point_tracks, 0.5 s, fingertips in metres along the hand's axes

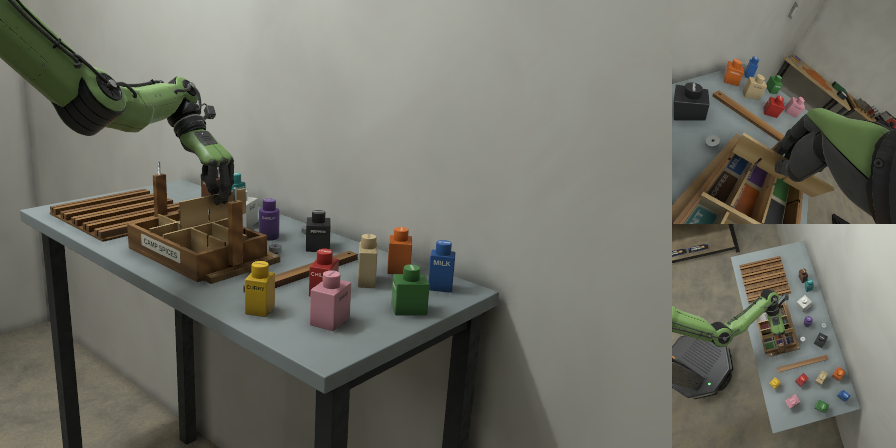R -238 -54 1455, 1 96 27, 72 18 -67, 0, tips 15 39 124, 24 53 126, 6 53 125, -10 43 56. Base. Camera 557, 4 -95 -32
0: (214.3, 137.4, 1.423)
1: (214.7, 195.6, 1.462)
2: (220.8, 197.0, 1.448)
3 thumb: (0.015, 0.039, 0.124)
4 index: (0.024, 0.053, 0.126)
5 middle: (0.006, 0.053, 0.125)
6 ring: (-0.010, 0.043, 0.056)
base: (0.000, 0.000, 0.000)

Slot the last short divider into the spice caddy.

0: (214.7, 145.1, 1.426)
1: (214.6, 202.7, 1.466)
2: (220.7, 204.4, 1.453)
3 thumb: (0.017, 0.056, 0.117)
4 index: (0.021, 0.043, 0.121)
5 middle: (0.006, 0.044, 0.120)
